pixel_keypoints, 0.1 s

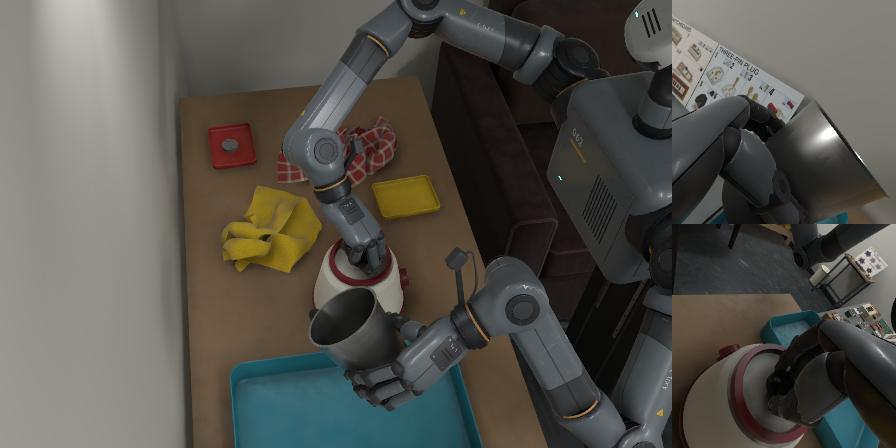R 44 56 1362, -2 64 77, 64 59 -48, 25, tips 14 26 123, 25 68 124, 6 67 124, -14 43 56. L 45 186 1055, -72 14 68, 41 -70 58, 90, tips 16 24 117, 27 -83 125, 6 -82 126, -16 -83 122. Camera 1241, 1 -64 -77

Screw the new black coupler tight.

R527481500518536498528554502t508527491i499487497m500489496r500500500 L601695499544657495518739503t500477508i498526495m500516496r499506499
